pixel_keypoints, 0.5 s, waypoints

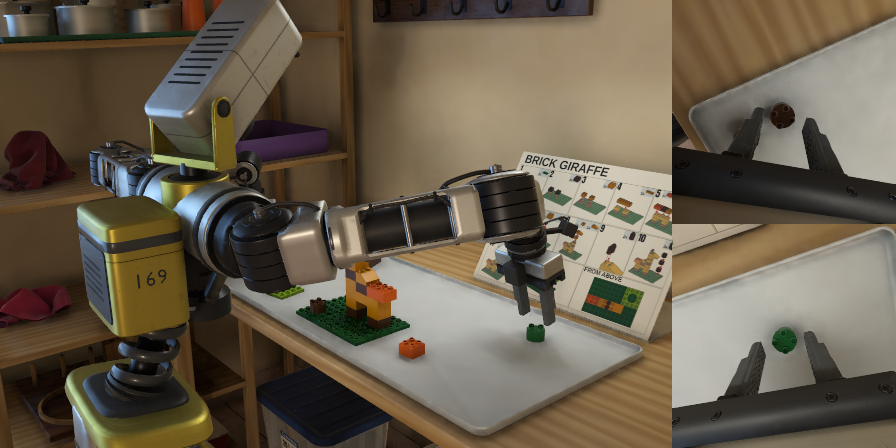R 349 154 1237, 24 89 38, 54 21 -82, 46. L -187 60 1635, 3 87 50, 100 -3 -1, 45. Base. Camera 549, -3 -96 -27

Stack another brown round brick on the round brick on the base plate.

R689540500 L406472504429545490408538512 B500500500
